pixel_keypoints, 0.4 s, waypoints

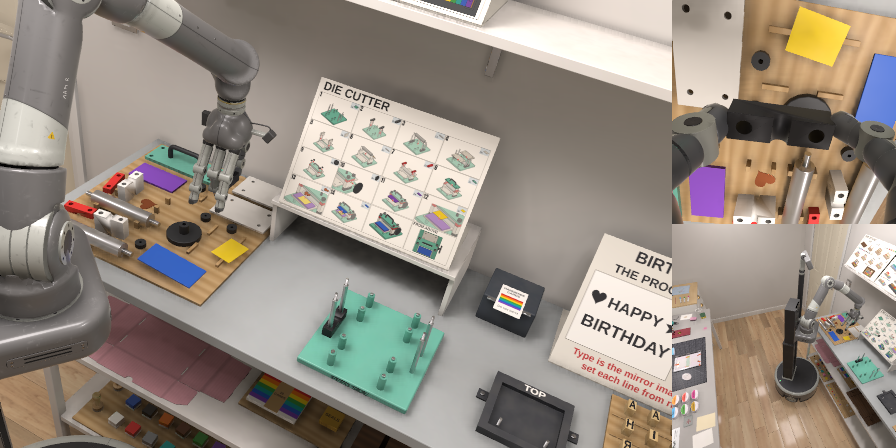R -247 -103 1446, -15 79 59, -32 53 -79, 70, tips 0 -50 176, 30 95 177, 0 43 178, -30 98 175. Camera 1011, 15 -78 -60

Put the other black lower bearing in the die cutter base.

R447407452448464451435490457t500519497i500500500m500473494r500500500
